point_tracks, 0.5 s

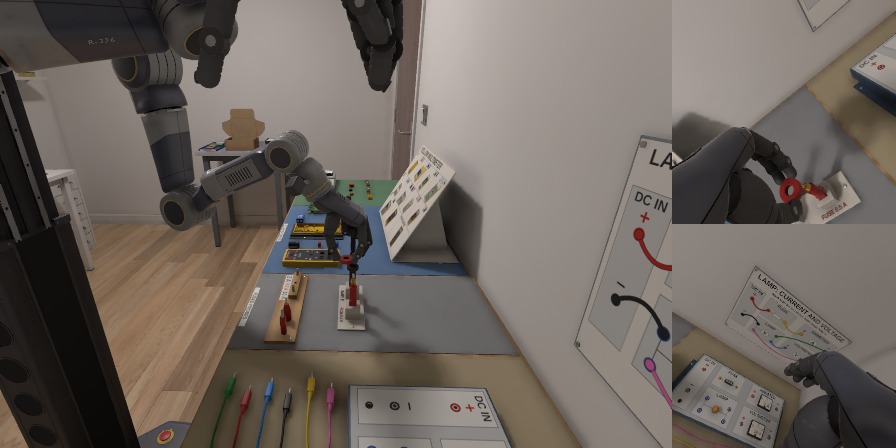R -30 -104 235, 0 93 38, 99 4 -11, 96, tips 15 -12 123, 21 106 124, 4 106 125, -13 107 122, -28 104 102. L 22 63 712, 0 93 38, -100 -2 4, 21, tips 15 -27 125, 24 -62 126, 7 -64 125, -10 -42 60, -22 -41 54. Base. Camera 482, 0 -93 -38
0: (279.7, -173.2, 0.190)
1: (208.4, 68.6, 0.241)
2: (377.1, 67.7, 0.229)
3: (0.015, -0.012, 0.123)
4: (0.021, 0.106, 0.124)
5: (0.004, 0.106, 0.125)
6: (-0.013, 0.107, 0.122)
7: (-0.028, 0.104, 0.102)
10: (346.6, 198.0, 0.667)
11: (335.7, 253.8, 0.713)
12: (355.8, 254.3, 0.712)
13: (0.015, -0.027, 0.125)
14: (0.024, -0.062, 0.126)
15: (0.007, -0.064, 0.125)
16: (-0.010, -0.042, 0.060)
17: (-0.022, -0.041, 0.054)
base: (0.000, 0.000, 0.000)

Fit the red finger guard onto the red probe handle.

0: (279.4, -173.3, 0.190)
1: (207.9, 68.2, 0.241)
2: (376.7, 67.6, 0.229)
10: (353.7, 201.5, 0.666)
11: (344.6, 257.3, 0.712)
12: (360.7, 257.6, 0.711)
13: (0.015, -0.032, 0.124)
14: (0.024, -0.060, 0.126)
15: (0.006, -0.061, 0.125)
16: (-0.010, -0.041, 0.060)
17: (-0.021, -0.041, 0.055)
